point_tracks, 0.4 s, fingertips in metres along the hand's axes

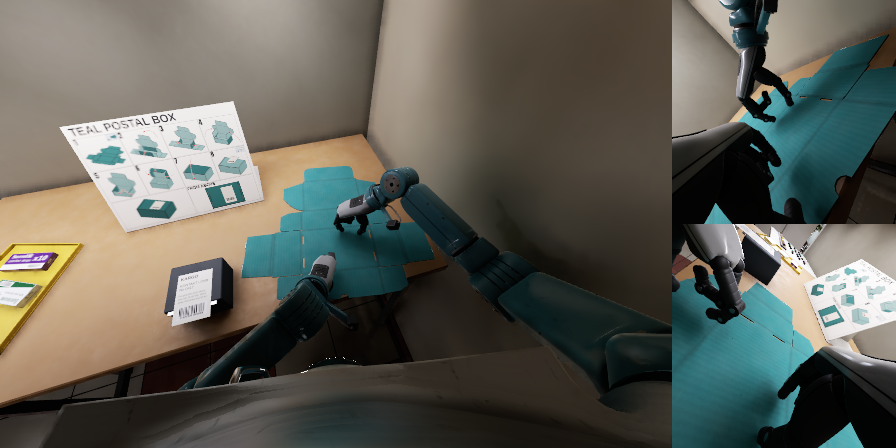R 41 17 668, 2 59 81, -98 -16 14, 24, tips 15 18 124, 16 70 124, 6 44 73. L -21 148 582, 2 49 87, -14 86 -48, 28, tips 16 -18 106, 16 -76 107, 6 -44 74. Base. Head -6 54. Camera 1415, 0 -59 -81
0: (350.4, 201.8, 0.571)
1: (356.1, 229.9, 0.665)
2: (341.5, 227.5, 0.671)
3 thumb: (0.015, 0.018, 0.124)
4 index: (0.016, 0.070, 0.124)
5 middle: (0.006, 0.044, 0.073)
10: (324.0, 264.7, 0.477)
11: (325.4, 289.1, 0.570)
12: (328.3, 271.0, 0.593)
13 thumb: (0.016, -0.018, 0.106)
14 index: (0.016, -0.076, 0.107)
15 middle: (0.006, -0.044, 0.074)
base: (0.000, 0.000, 0.000)
head: (-0.101, 0.941)

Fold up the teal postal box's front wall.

0: (350.3, 202.5, 0.573)
1: (357.6, 230.6, 0.667)
2: (339.9, 227.7, 0.674)
3 thumb: (0.015, 0.013, 0.124)
4 index: (0.015, 0.080, 0.125)
5 middle: (0.006, 0.044, 0.075)
10: (324.0, 264.8, 0.477)
11: (325.4, 289.0, 0.570)
12: (328.3, 271.1, 0.593)
14 index: (0.016, -0.076, 0.108)
